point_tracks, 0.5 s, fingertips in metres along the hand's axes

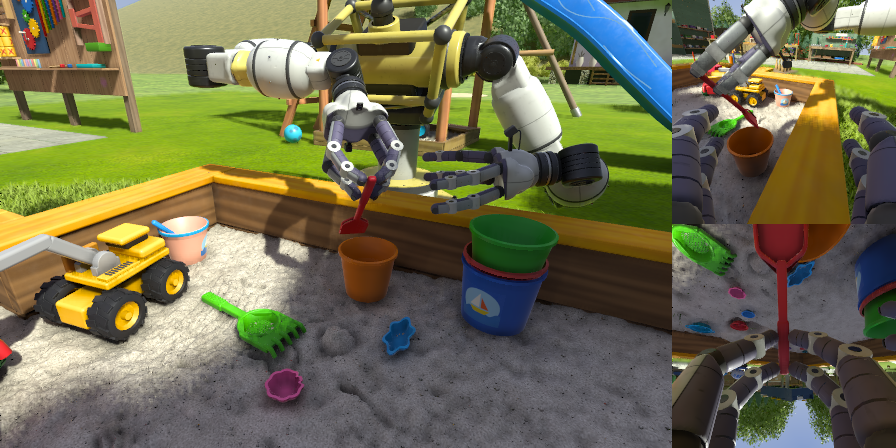R 66 -86 773, 13 89 -45, 98 -5 17, 14, tips 29 -20 234, 29 19 234, -29 20 233, -29 -20 233. L 254 -113 940, -98 8 20, 14 -43 89, 202, tips 29 117 235, 29 -117 234, -29 -117 234, -29 117 234. Camera 599, 0 -92 -39
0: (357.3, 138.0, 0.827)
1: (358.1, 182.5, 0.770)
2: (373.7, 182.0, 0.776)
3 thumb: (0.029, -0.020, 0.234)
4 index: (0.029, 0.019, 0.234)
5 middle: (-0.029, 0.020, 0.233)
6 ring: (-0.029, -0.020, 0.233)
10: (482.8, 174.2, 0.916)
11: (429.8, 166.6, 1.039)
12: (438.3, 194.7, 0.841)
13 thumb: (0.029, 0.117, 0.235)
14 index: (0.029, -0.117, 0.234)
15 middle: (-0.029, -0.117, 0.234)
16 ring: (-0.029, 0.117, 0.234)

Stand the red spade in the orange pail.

0: (370.9, 142.3, 0.834)
1: (376.1, 185.2, 0.775)
2: (385.2, 184.8, 0.778)
3 thumb: (0.029, -0.013, 0.231)
4 index: (0.029, 0.009, 0.230)
5 middle: (-0.029, 0.009, 0.230)
6 ring: (-0.029, -0.009, 0.230)
10: (482.9, 174.0, 0.916)
11: (429.8, 166.5, 1.039)
12: (438.5, 194.5, 0.841)
